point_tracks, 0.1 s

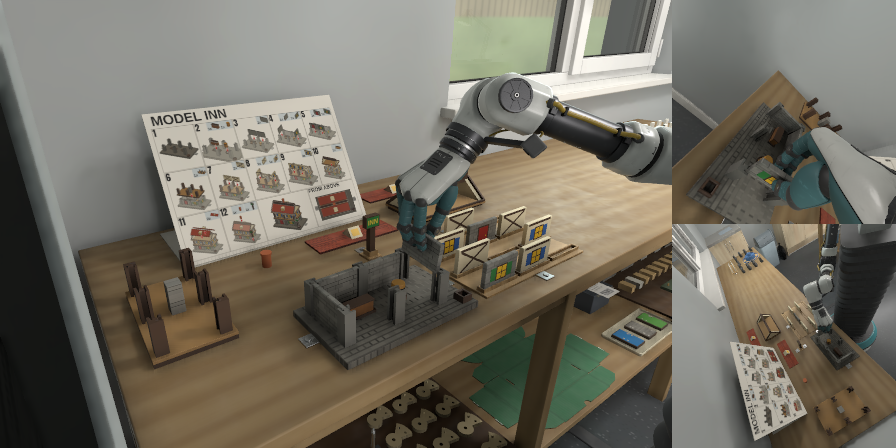R 135 24 696, -7 87 49, -83 22 -51, 4, tips 15 36 125, 24 55 126, 7 55 126, -10 43 56, -22 42 51. Base. Camera 400, -2 -92 -40
0: (435.1, 166.5, 0.636)
1: (427.0, 236.3, 0.702)
2: (415.8, 240.0, 0.690)
3: (0.015, 0.036, 0.125)
4: (0.024, 0.055, 0.126)
5: (0.007, 0.055, 0.126)
6: (-0.010, 0.043, 0.056)
7: (-0.022, 0.042, 0.051)
base: (0.000, 0.000, 0.000)

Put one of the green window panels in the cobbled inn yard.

0: (432.9, 166.6, 0.640)
1: (426.7, 238.0, 0.700)
2: (417.3, 241.1, 0.690)
3: (0.017, 0.046, 0.122)
4: (0.023, 0.050, 0.124)
5: (0.006, 0.050, 0.123)
7: (-0.021, 0.041, 0.052)
